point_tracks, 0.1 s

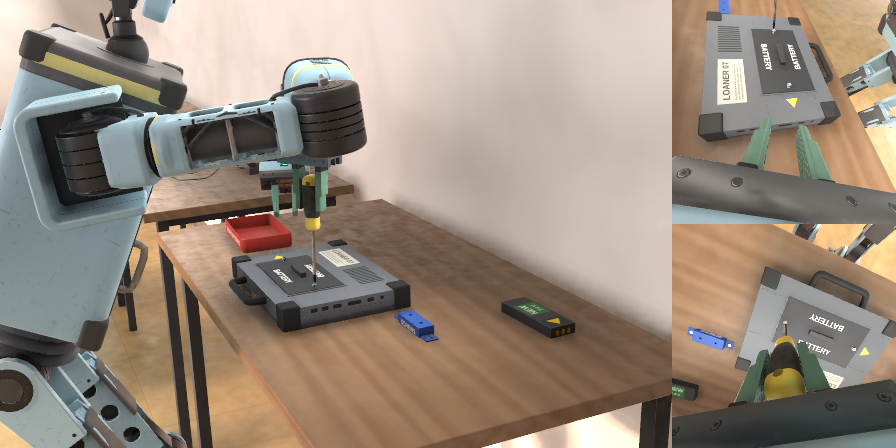R -46 -38 1488, 2 97 26, -84 -12 54, 33. L -110 -31 1796, 5 83 -56, -100 5 -1, 30. Base. Camera 584, -5 -96 -28
0: (307.7, 136.1, 1.457)
1: (321.9, 203.4, 1.474)
2: (298.1, 200.3, 1.502)
10: (283.8, 165.6, 1.862)
11: (273.4, 209.6, 1.796)
12: (296.0, 208.4, 1.796)
base: (0.000, 0.000, 0.000)

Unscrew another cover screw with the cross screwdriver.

0: (308.2, 136.1, 1.457)
1: (311.8, 202.9, 1.480)
2: (306.8, 200.7, 1.497)
10: (283.7, 165.6, 1.862)
11: (273.3, 209.6, 1.795)
12: (295.9, 208.4, 1.796)
